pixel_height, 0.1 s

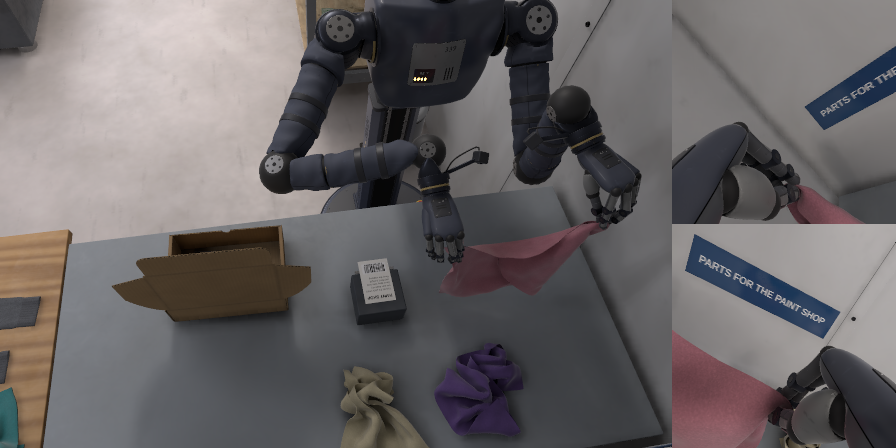R 269 902 440, 24 89 -39, 3 -40 -91, 0, tips 17 42 125, 22 52 126, 7 47 126, -13 47 122, -27 49 109. L 520 769 454, 25 85 -46, -38 52 76, 0, tips 16 -40 125, 23 -52 126, 4 -49 124, -12 -47 122, -27 -49 109. Base. Camera 1196, 2 87 49, 100 -3 0

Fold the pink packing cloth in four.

R448252316495497510500t502534482i497479490m497491495r500500500l500500500 L601220419502508502500t504464481i496522490m501507496r500499500l500500500 B500500500
